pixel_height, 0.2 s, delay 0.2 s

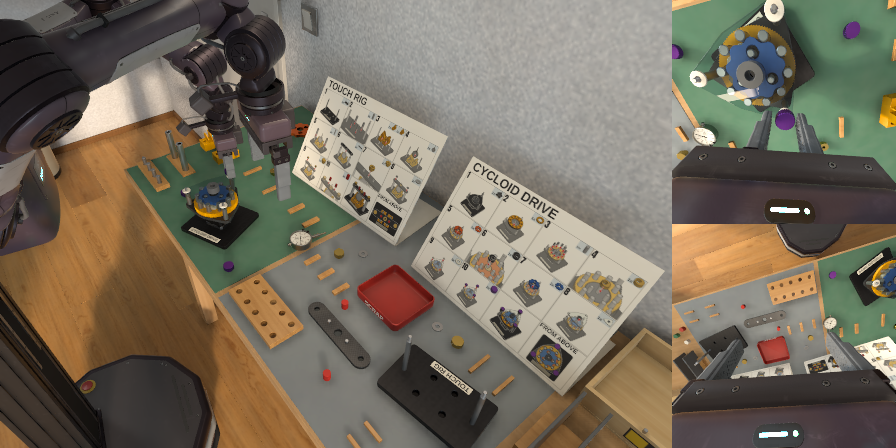R -109 469 629, 0 100 0, -45 0 89, 110. L -275 729 989, 0 100 1, -35 0 94, 31. Base. Camera 869, 0 68 73, 100 0 0

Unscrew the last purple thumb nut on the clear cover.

R269171399500500500500 L229168139500599500500 B500500500
